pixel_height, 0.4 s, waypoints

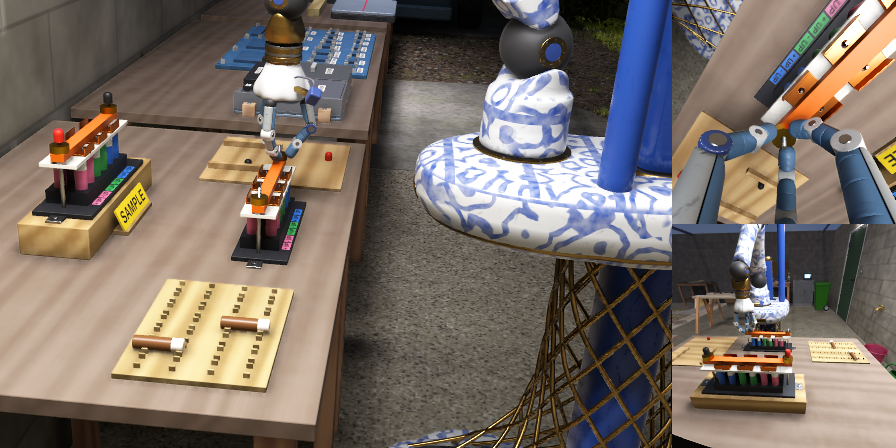R -70 453 1380, -1 100 1, -100 -1 -10, 18, tips 0 -17 146, 16 5 146, -13 11 146. Base. Camera 557, 2 39 92, 100 -5 0

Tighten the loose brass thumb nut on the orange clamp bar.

R279149104499601501482t500517491i472496486m517477485 B500500500
